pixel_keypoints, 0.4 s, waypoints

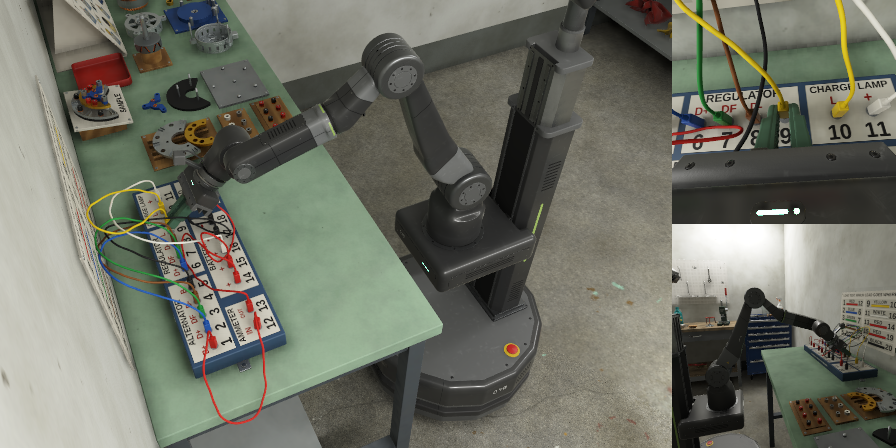R -363 -9 1465, -66 69 30, -41 -67 62, 11. Base. Camera 1146, -1 -67 -74

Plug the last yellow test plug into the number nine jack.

R369439503338500505336491501 B500500500
